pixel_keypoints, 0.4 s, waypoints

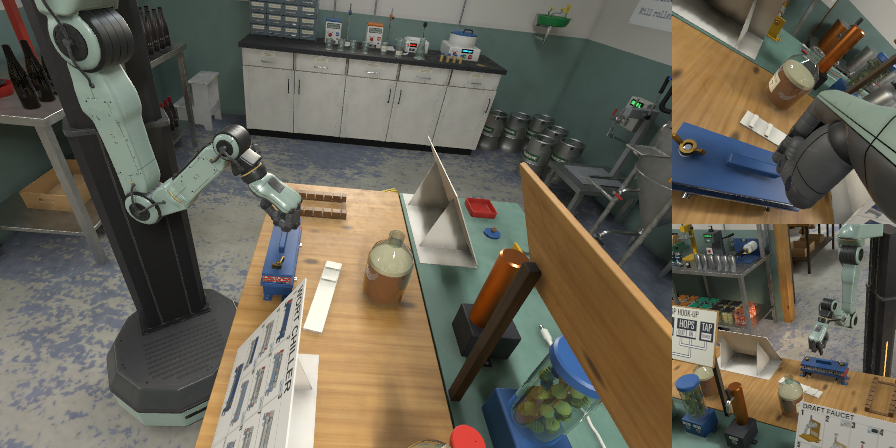R -143 9 943, -10 79 61, 96 24 -16, 0, tips 27 52 97, 24 56 148, 8 52 89, -13 48 80. Base. Camera 757, 9 -79 -61

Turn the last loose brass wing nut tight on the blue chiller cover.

R455431582451482577457485577t501501500i499502500m500500500r500500500 B500500500
